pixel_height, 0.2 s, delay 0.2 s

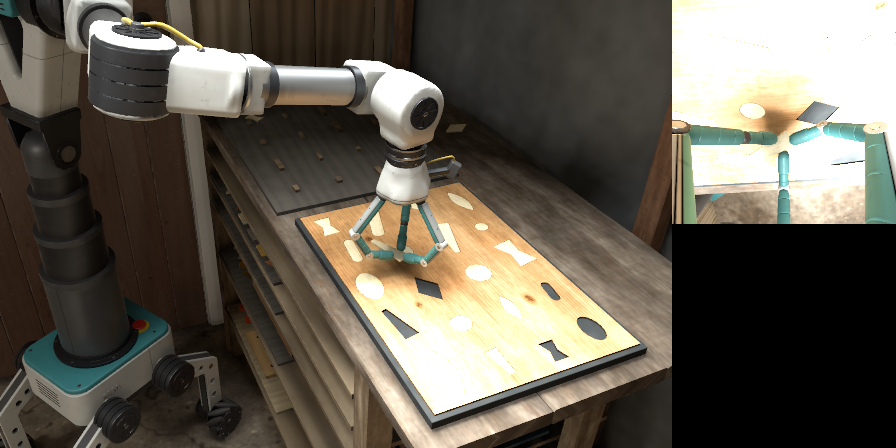R 103 683 898, 1 100 3, -21 3 -98, 19, tips 0 -16 167, 13 7 167, -14 8 167. Base. Camera 716, 0 56 83, 100 0 0

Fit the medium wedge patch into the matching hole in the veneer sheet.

R405318028500524500485t500503498i498498499m503496498 B500500500
